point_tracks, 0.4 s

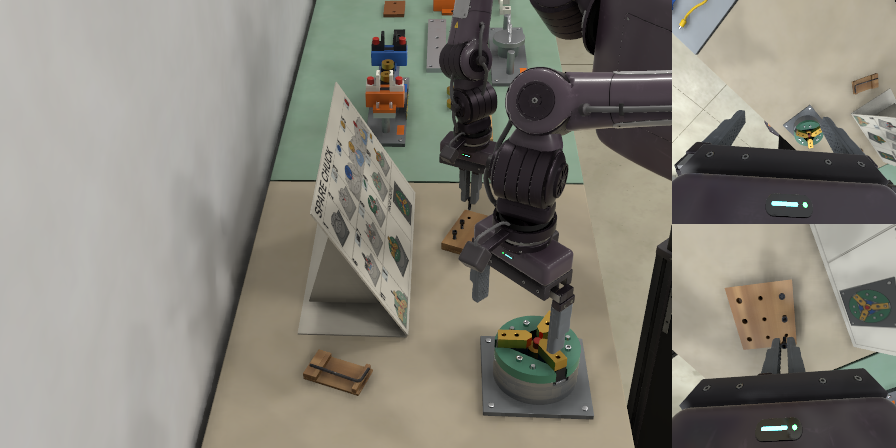R 257 -55 1828, 5 79 61, -86 -27 42, 9. L 217 110 1144, 6 79 61, -63 -45 64, 110. Base. Camera 1161, -5 -79 -61
0: (471.2, 141.7, 1.755)
1: (476.0, 196.4, 1.822)
2: (462.2, 192.5, 1.834)
10: (522.2, 235.9, 1.071)
11: (476.8, 287.8, 1.185)
12: (557.9, 342.9, 1.102)
base: (0.000, 0.000, 0.000)

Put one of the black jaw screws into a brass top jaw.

0: (467.0, 152.3, 1.681)
1: (470.5, 207.4, 1.753)
2: (459.6, 206.5, 1.756)
10: (521.8, 236.1, 1.071)
11: (476.5, 288.0, 1.185)
12: (557.5, 343.2, 1.102)
